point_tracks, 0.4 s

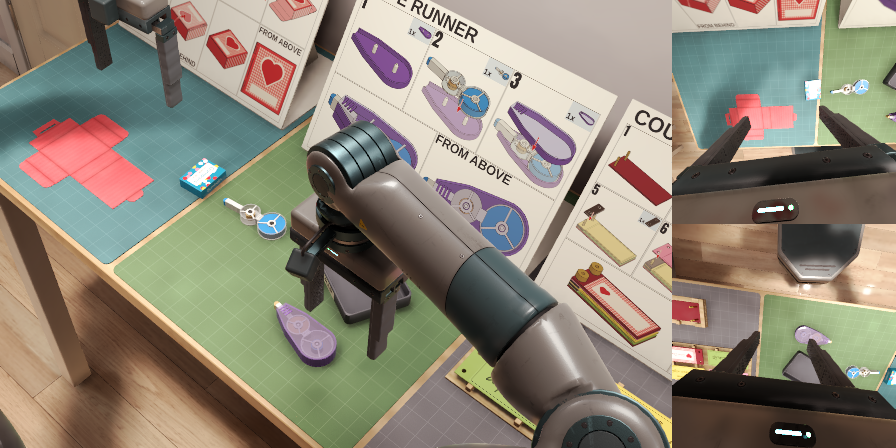R 10 115 1022, -2 66 75, -74 -52 43, 88. L -287 -212 1264, -2 65 76, 81 45 -37, 128. Base. Camera 999, 2 -65 -76
0: (347.1, 256.9, 0.932)
1: (378.9, 347.7, 0.999)
2: (310.4, 295.5, 1.045)
10: (123.4, 6.9, 1.173)
11: (175.0, 96.8, 1.237)
12: (100.3, 57.2, 1.291)
base: (0.000, 0.000, 0.000)

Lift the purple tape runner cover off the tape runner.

0: (329.3, 246.2, 0.957)
1: (337.7, 338.0, 1.021)
2: (317.6, 282.9, 1.074)
10: (123.2, 6.9, 1.173)
11: (174.9, 96.8, 1.237)
12: (100.2, 57.2, 1.291)
